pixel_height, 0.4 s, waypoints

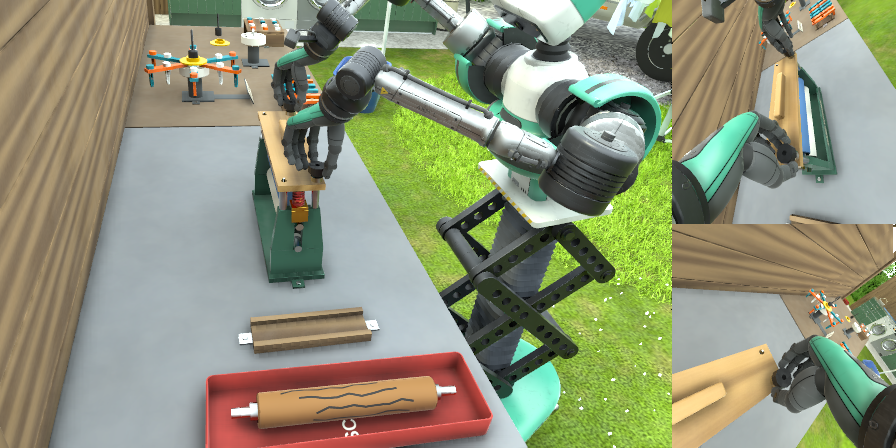R -65 424 1114, 0 100 0, -74 0 67, 31, tips 15 25 124, 21 71 125, 4 70 125, -13 67 122, -28 69 109. L 5 423 824, 0 100 -2, 59 -1 -81, 30, tips 17 -25 124, 22 -69 126, 4 -71 126, -13 -65 122, -28 -67 110. Base. Camera 664, 5 55 83, 100 -8 0

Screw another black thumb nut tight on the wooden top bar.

R291102239499400500502t500499500i500500500m500500500r500506500l500505500 L317164241502400501504t499503500i500498499m500499500r500492500l500492500 B500500500
